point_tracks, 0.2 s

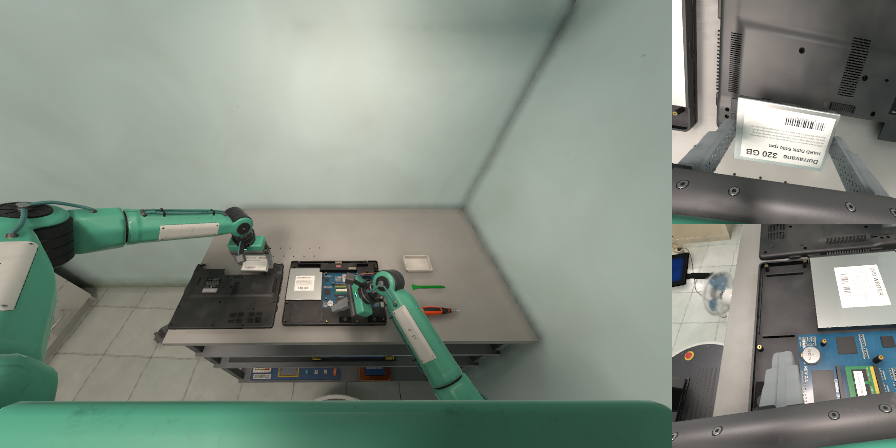R 0 273 727, -71 52 47, -12 -75 66, 0. L -296 138 821, 0 70 72, -100 1 0, 99. Base. Head 0 46. Camera 759, 0 -69 -72
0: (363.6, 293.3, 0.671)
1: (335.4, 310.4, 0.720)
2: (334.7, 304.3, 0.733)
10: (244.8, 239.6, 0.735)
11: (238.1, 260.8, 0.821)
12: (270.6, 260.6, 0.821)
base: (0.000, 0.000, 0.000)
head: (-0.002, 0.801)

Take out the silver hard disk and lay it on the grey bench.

0: (360.2, 284.5, 0.666)
1: (337.2, 307.4, 0.715)
2: (334.8, 301.6, 0.726)
10: (235.7, 232.0, 0.759)
11: (231.3, 253.2, 0.845)
12: (260.2, 253.2, 0.846)
